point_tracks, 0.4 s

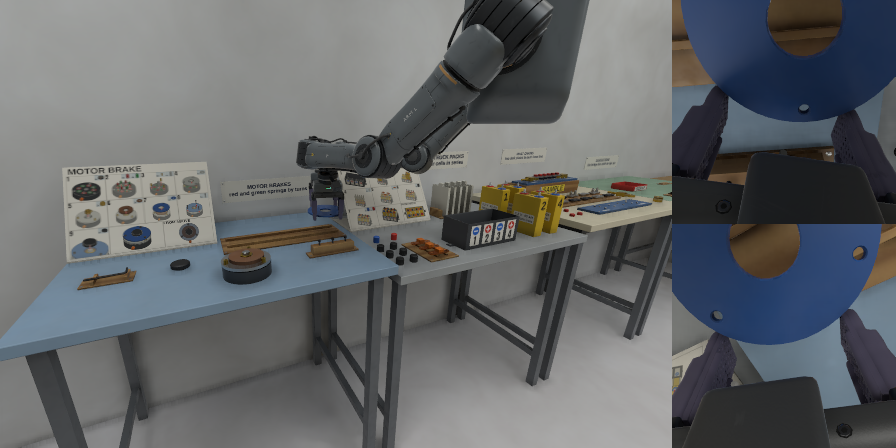R -48 -77 1222, 1 98 21, -99 4 -13, 80. L -29 -29 1099, -1 92 39, 99 -4 14, 79. Base. Camera 1238, 0 -95 -31
0: (322.1, 172.1, 1.197)
1: (335.4, 202.9, 1.229)
2: (309.8, 203.7, 1.215)
10: (326.7, 181.3, 1.052)
11: (340.6, 214.0, 1.106)
12: (312.4, 215.2, 1.092)
base: (0.000, 0.000, 0.000)

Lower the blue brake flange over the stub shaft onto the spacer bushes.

0: (321.9, 172.6, 1.192)
1: (335.0, 203.6, 1.222)
2: (310.1, 204.5, 1.208)
10: (326.6, 179.5, 1.055)
11: (340.0, 211.8, 1.112)
12: (312.7, 213.0, 1.098)
base: (0.003, -0.007, 0.024)
